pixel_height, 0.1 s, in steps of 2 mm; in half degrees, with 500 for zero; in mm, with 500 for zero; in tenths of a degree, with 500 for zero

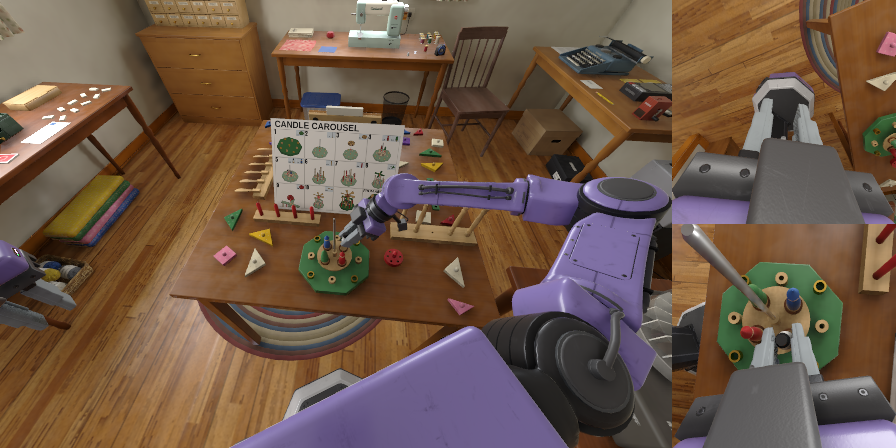R 28 561 381, -58 81 -8, -16 -1 99, 20. L -440 375 122, 0 100 0, 61 0 80, 27. Base. Camera 1424, 0 79 61, 100 0 0

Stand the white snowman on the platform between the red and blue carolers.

R345240427500500500491 L049309525500500500500 B500500500
